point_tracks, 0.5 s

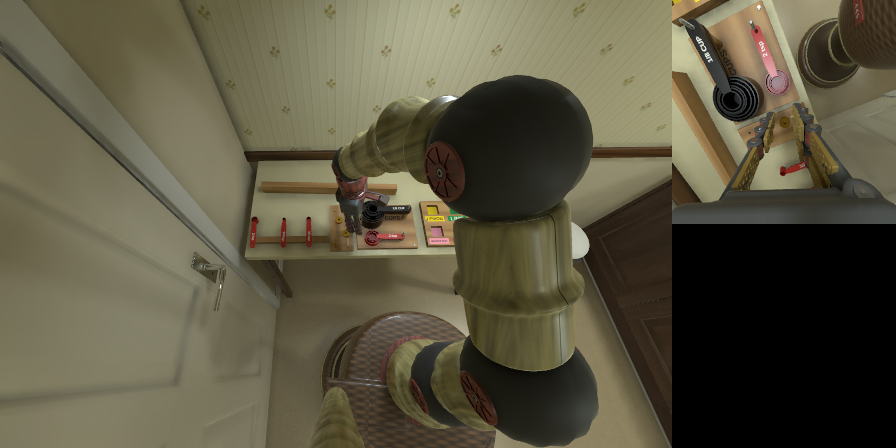R 65 0 852, 12 49 86, -33 84 -43, 28. Camera 866, 0 -46 -89
0: (353.6, 201.5, 0.748)
1: (358.0, 216.6, 0.862)
2: (353.4, 229.6, 0.841)

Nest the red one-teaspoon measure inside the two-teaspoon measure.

0: (299.7, 197.3, 0.756)
1: (312.9, 216.4, 0.864)
2: (300.9, 225.5, 0.849)
